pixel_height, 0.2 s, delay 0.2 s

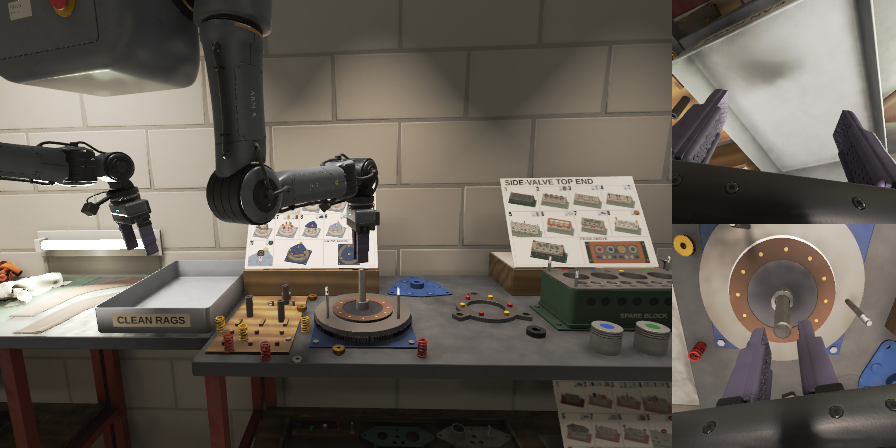R 57 243 895, 0 100 1, -21 -1 98, 26. L -505 212 915, 12 98 16, -80 0 60, 94. Base. Camera 419, 0 18 98, 100 2 0

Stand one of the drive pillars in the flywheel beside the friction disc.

R330251185499487500507 L140246207 B500500500
